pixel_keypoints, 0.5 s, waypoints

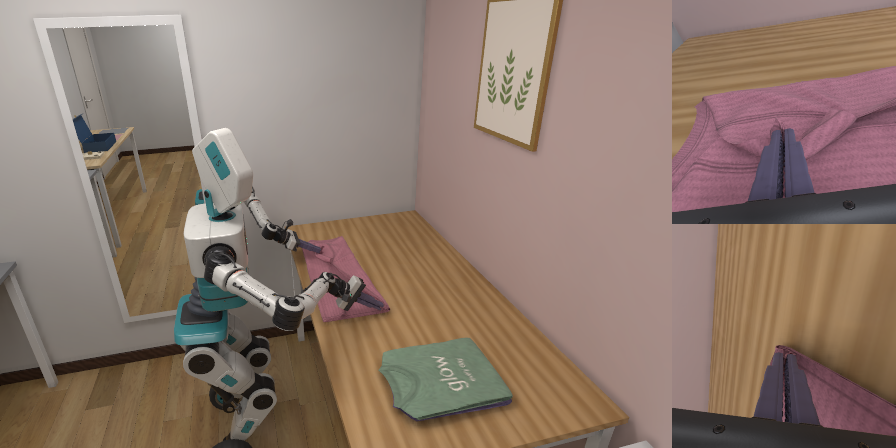R 171 323 1689, 81 41 41, -53 81 24, 4. L -90 126 2093, 85 35 39, 24 41 -88, 4. Base. Camera 1050, -3 -90 -43

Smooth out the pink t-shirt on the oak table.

R518604500542618501541621499 L462515495483528498483527492 B500500500
